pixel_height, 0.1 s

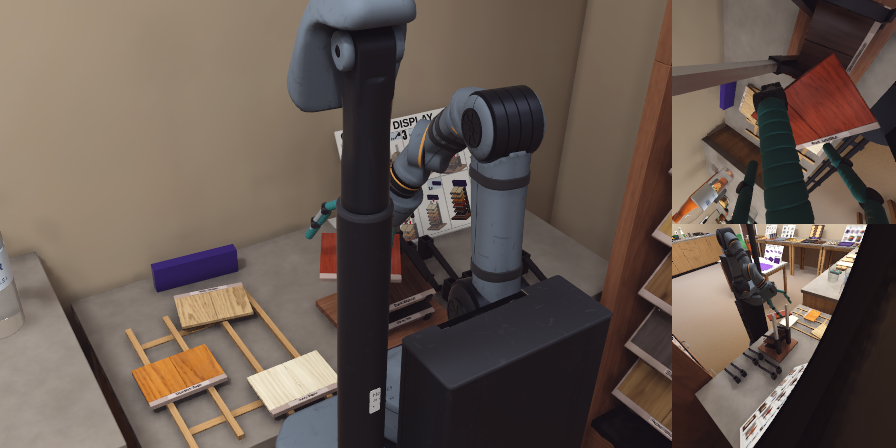R 8 802 1188, -48 84 25, 88 47 12, 127. Base. Camera 1037, 0 53 85, 100 0 0

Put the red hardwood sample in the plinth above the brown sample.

R359250223503473500495 B500500500
